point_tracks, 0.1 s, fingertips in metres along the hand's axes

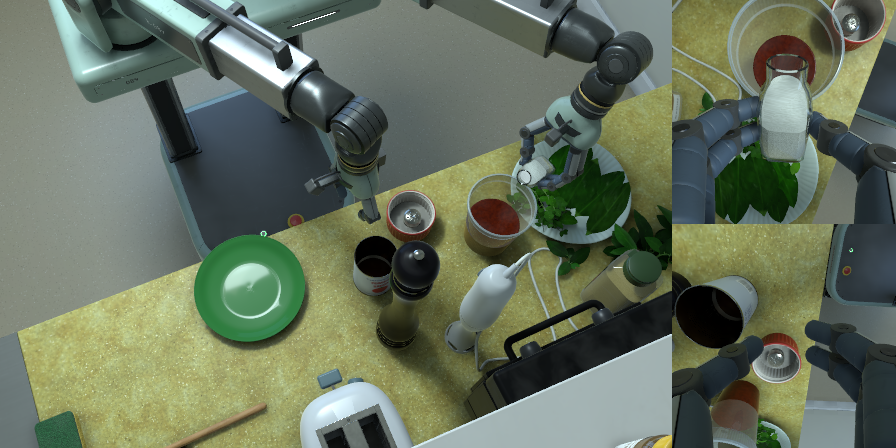R 33 -38 1209, 1 38 92, -48 -81 34, 33, tips 0 -25 145, 12 24 146, -12 25 146. L 335 -91 1219, -30 59 75, -64 -71 30, 30, tips 0 24 145, 12 -23 146, -12 -23 146. Camera 2187, 0 -38 -93
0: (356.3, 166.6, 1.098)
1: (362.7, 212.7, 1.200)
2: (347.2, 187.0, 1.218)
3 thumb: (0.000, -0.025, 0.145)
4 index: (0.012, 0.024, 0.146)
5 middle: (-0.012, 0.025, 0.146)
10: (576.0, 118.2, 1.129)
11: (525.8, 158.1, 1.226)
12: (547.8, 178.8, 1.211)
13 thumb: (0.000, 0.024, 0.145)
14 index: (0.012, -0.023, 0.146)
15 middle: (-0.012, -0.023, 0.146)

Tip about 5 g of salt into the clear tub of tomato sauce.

0: (318.8, 173.9, 1.073)
1: (326.9, 221.0, 1.174)
2: (314.7, 193.4, 1.193)
4 index: (0.012, 0.025, 0.146)
10: (566.4, 125.1, 1.119)
11: (529.7, 161.1, 1.228)
12: (545.2, 175.8, 1.217)
13 thumb: (0.000, -0.008, 0.129)
14 index: (0.012, 0.003, 0.135)
15 middle: (-0.012, 0.004, 0.136)
